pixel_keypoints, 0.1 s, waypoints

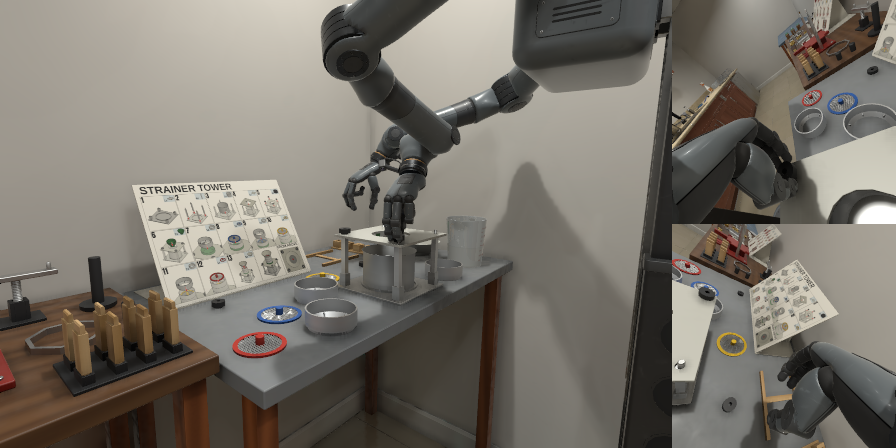R 82 -58 1202, 2 99 16, -98 5 -17, 40, tips 16 18 123, 26 75 124, 6 75 125, -13 40 67. L 135 20 857, 1 99 12, 44 -11 89, 22, tips 16 -27 123, 25 -65 124, 6 -66 124, -14 -43 56. Base. Camera 312, 0 -99 -15

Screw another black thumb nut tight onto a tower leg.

R525412500536470500514471499t500500500i500500500m500500500r500501499 L560427496562506499557511492t500502500i500498500m500498500r500500500 B500500500
